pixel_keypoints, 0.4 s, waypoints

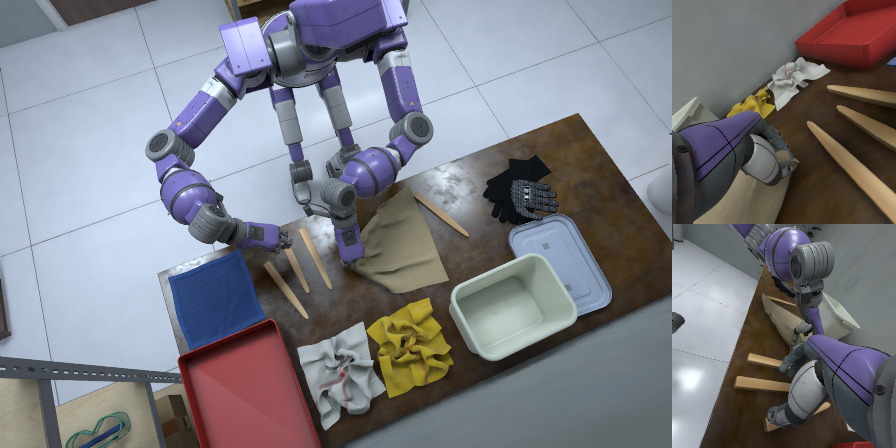R -175 51 1155, 2 35 94, 100 -3 -1, 55, tips 15 12 124, 24 82 125, 6 82 125, -10 40 66. L 26 92 1206, 0 34 94, -33 -89 33, 0, tips 16 -42 122, 23 -56 125, 6 -54 124, -10 -43 56. Base. Camera 1200, 0 -35 -94

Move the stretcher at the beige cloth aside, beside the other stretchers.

R423502499416525500447526499t500498500i500502500m500502500r500501499 L505529501503543502507557500t501492497i499505498m500502498r500500500 B500500500
